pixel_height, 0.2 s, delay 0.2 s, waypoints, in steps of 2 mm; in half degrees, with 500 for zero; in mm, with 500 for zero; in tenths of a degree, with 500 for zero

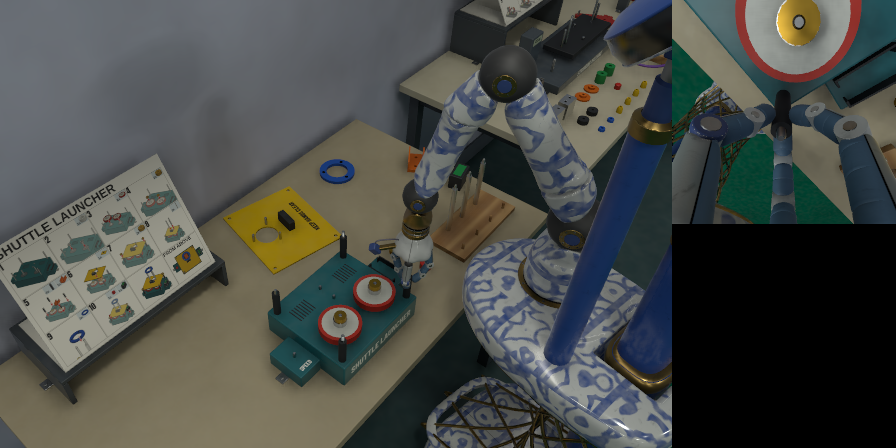R 168 1147 991, -2 100 -3, 29 3 96, 15, tips 0 -17 147, 13 7 147, -13 7 146. Base. Camera 2022, 0 70 71, 100 0 0

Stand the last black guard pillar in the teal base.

R409266456500500500512t500495500i506503500m494503499 B500500500
